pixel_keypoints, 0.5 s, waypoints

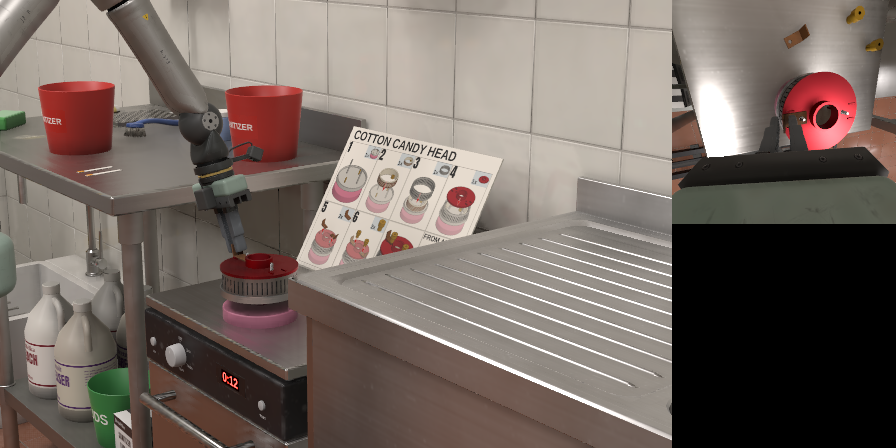R -176 37 1985, 26 95 15, 60 -5 -80, 13. Base. Camera 661, -1 -97 -26

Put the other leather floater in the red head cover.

R398409498408506501419506502
